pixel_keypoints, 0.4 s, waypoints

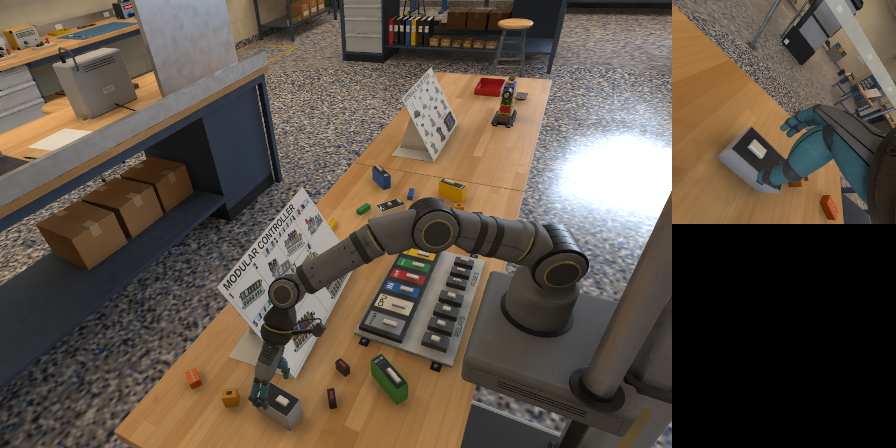R -128 346 881, 8 80 60, -53 54 -66, 62, tips 13 1 104, 18 76 105, 4 77 105. Base. Camera 889, -7 -80 -60

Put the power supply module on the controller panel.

R430705529451734523429777530t500501500i500499500m500499500 B500500500
